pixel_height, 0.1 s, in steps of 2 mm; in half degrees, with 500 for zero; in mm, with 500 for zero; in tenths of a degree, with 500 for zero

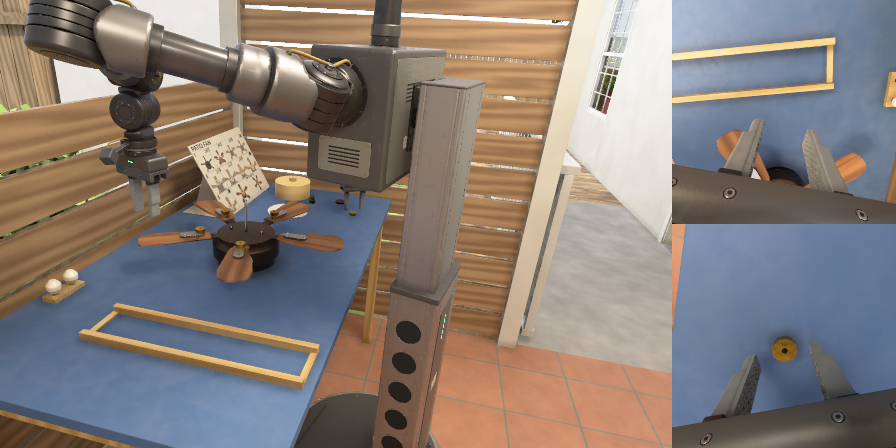R 107 640 1705, 0 100 0, -94 0 -35, 52. L -387 371 915, 0 100 0, -85 0 53, 42. Base. Camera 1436, 2 39 92, 100 -6 0

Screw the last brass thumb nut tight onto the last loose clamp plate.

R352206398500500500500 L146207533500500500500 B500500500
